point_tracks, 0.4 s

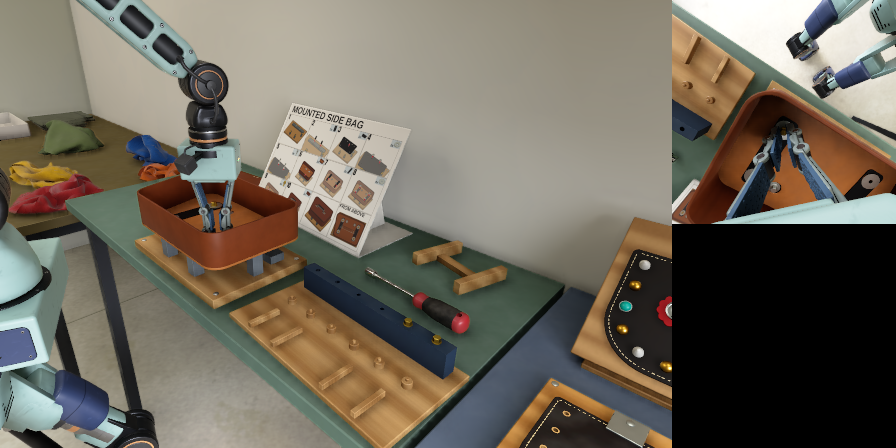R -221 25 843, -2 91 41, -100 0 -5, 10. Base. Camera 477, 2 -91 -41
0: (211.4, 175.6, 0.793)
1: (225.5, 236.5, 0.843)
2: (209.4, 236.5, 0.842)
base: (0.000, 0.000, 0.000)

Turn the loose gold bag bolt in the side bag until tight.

0: (211.6, 175.6, 0.793)
1: (222.9, 236.4, 0.843)
2: (212.1, 236.7, 0.841)
